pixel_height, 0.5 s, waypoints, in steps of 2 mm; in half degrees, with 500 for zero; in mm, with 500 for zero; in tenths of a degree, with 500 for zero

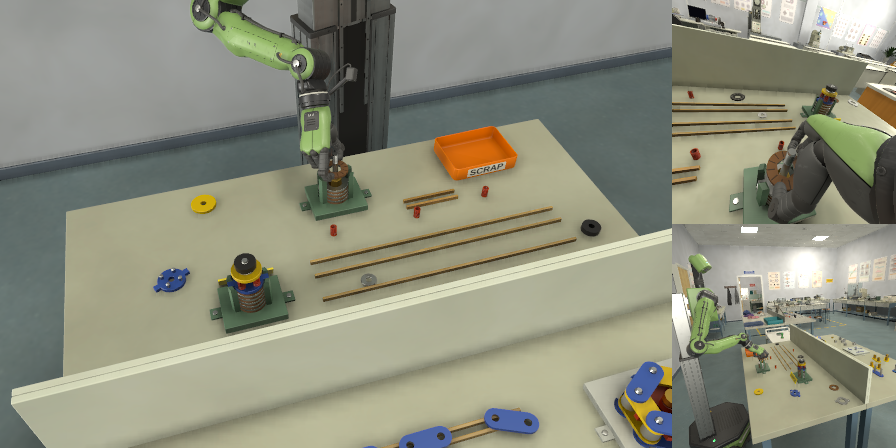R -8 859 982, 34 94 -8, -27 1 -96, 31, tips 16 15 108, 16 78 108, 6 44 63, -10 42 56. Base. Camera 1749, -1 72 69, 100 1 0

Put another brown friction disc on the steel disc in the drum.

R336176436500498501485t500505499i500496499m500500500r500500500 B500500500
